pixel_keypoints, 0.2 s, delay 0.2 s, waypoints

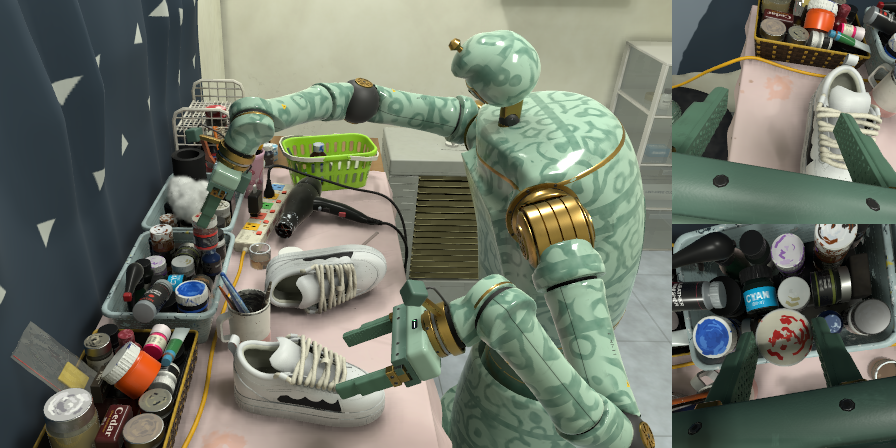R -250 -18 1179, -48 79 38, -6 -46 89, 46. L 19 187 826, -87 37 32, 10 -49 87, 91. Camera 770, 2 -87 -49

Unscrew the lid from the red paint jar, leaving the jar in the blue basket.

R395465533369548537373526528 L595662499516665498511749497
